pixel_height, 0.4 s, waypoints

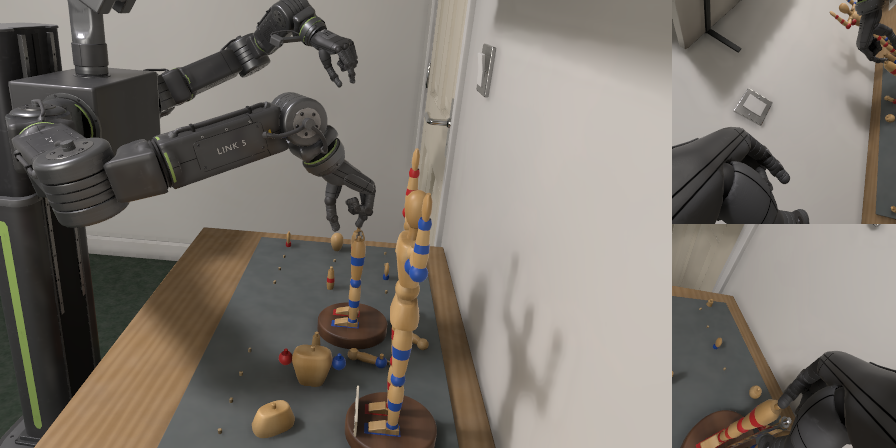R 40 336 835, 2 100 0, 91 -2 42, 17, tips 13 18 104, 13 58 104, 6 37 62, -8 34 55, -18 33 50. L 30 166 1245, 42 91 -5, -63 33 70, 17, tips 13 -19 104, 12 -60 105, 6 -37 62, -8 -33 55, -18 -33 50. Base. Camera 538, 2 38 93, 100 -6 0

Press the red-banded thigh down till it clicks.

R348229192500500502502t500500500i500503502m500500500r500500500l501500499 L345080371500500500501t500499500i500500500m500500500l500500500 B500500500
